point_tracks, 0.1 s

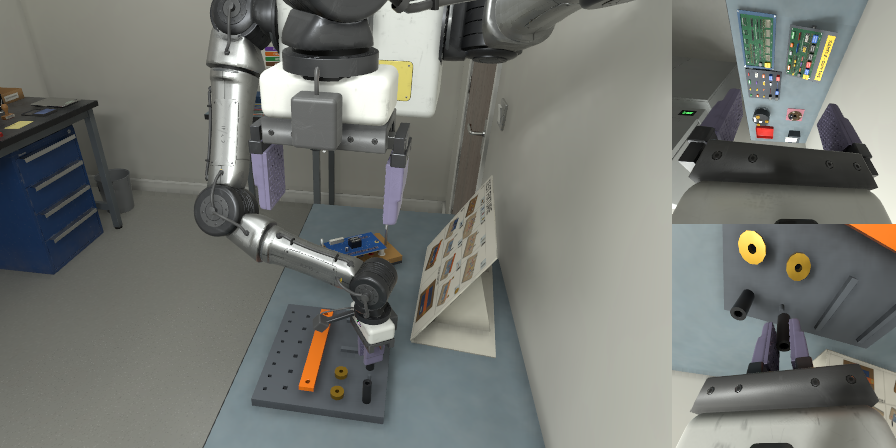R 69 258 927, 0 87 50, -35 -46 81, 16. L -4 -25 390, 0 87 50, 97 12 -21, 94. Base. Camera 779, 0 -87 -50
0: (371.7, 304.9, 0.867)
1: (373.2, 357.9, 0.912)
2: (365.8, 345.4, 0.942)
10: (329.5, 42.9, 0.331)
11: (397.4, 201.2, 0.379)
12: (266.7, 186.5, 0.402)
base: (0.000, 0.000, 0.000)

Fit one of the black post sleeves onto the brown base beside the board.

0: (374.3, 279.7, 0.869)
1: (375.0, 332.6, 0.917)
2: (368.9, 323.2, 0.941)
10: (329.4, 43.1, 0.331)
11: (397.3, 201.3, 0.379)
12: (266.7, 186.6, 0.403)
